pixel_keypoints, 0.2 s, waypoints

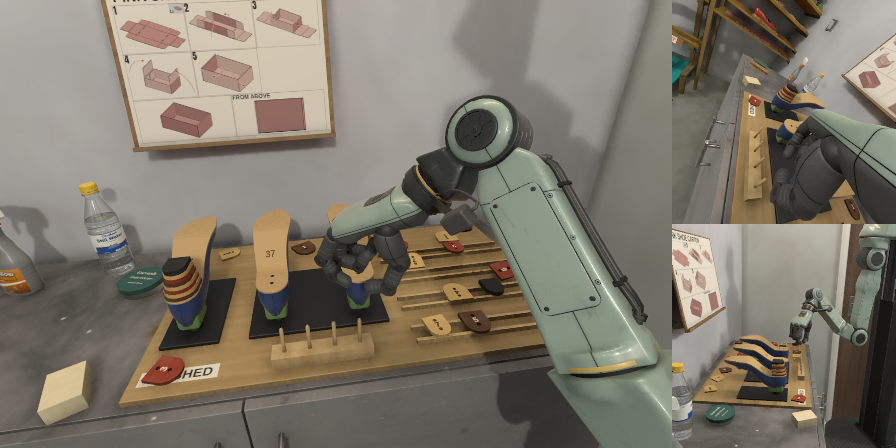R 33 94 470, -3 88 46, -92 -21 33, 7, tips 22 37 129, 24 75 131, 8 52 90, -14 48 80. Base. Camera 423, -5 -90 -43

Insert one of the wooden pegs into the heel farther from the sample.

R527493510528605511514599508t499500500i500500500m500501500r500500500 B500500500
